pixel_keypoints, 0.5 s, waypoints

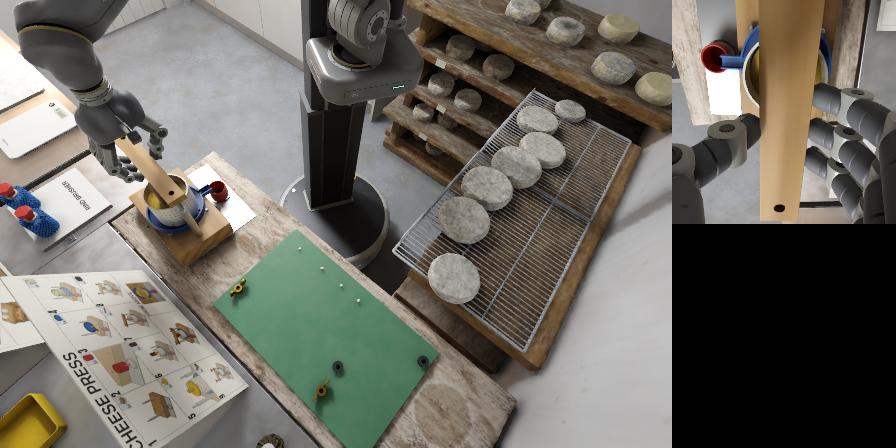R -436 -146 740, -5 48 88, -72 59 -37, 35, tips 0 -30 175, 30 28 178, 0 28 178, -30 28 178. Base. Camera 856, 5 -48 -88

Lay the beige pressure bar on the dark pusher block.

R281344511316399504299412510t500516495i500490498m500491498r500491498 B500500500
